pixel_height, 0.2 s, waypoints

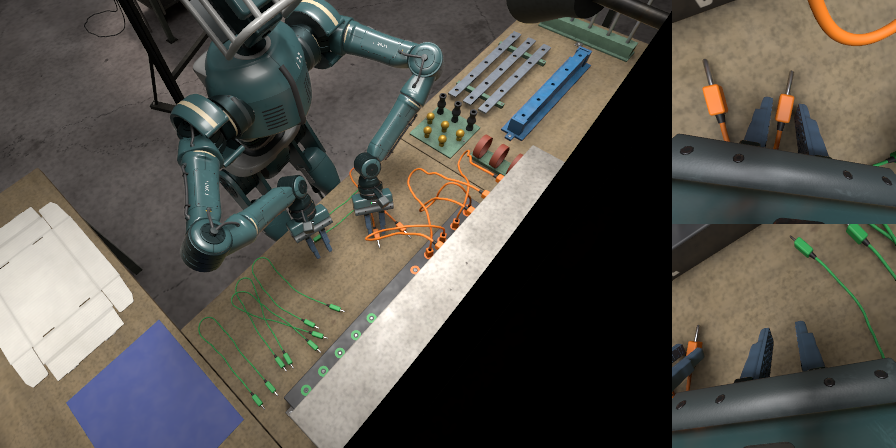R -134 1049 526, 27 87 -42, -85 1 -52, 27. L 18 1110 615, 9 87 -49, -98 -1 -18, 27. Base. Camera 1134, -8 86 50, 100 9 0

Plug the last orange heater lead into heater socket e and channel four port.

R322249085 L375232015499500500500 B500500500
